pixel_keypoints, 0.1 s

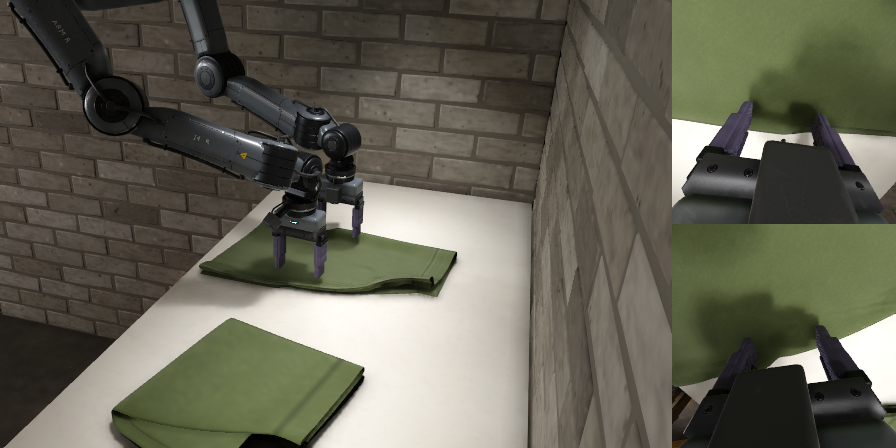R -75 85 1263, -3 90 43, 92 19 -35, 79. L 6 8 1429, -3 90 43, -92 -19 35, 78. Base. Camera 658, 3 -90 -43

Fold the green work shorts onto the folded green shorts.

R463481500 L503433500 B500500500
